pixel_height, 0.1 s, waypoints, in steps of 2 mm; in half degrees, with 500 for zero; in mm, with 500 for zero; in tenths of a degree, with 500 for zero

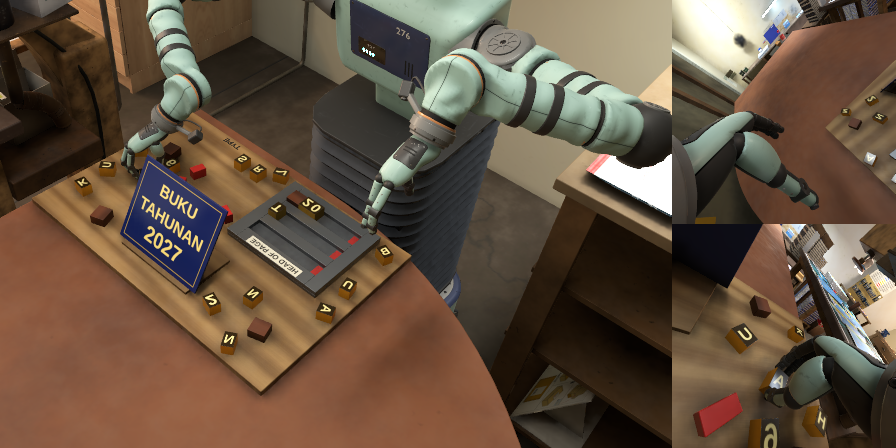R -306 990 1101, 0 100 0, -95 0 -31, 26, tips 13 19 105, 18 57 106, 3 59 105. L 138 701 737, 0 100 0, 64 0 76, 81, tips 13 10 103, 18 -89 104, 3 -90 105. Base. Camera 1771, 6 71 70, 100 -9 0

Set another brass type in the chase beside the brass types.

R149160405500498499485t501515496i499489497m500495499 L389206535500500500500 B500501500
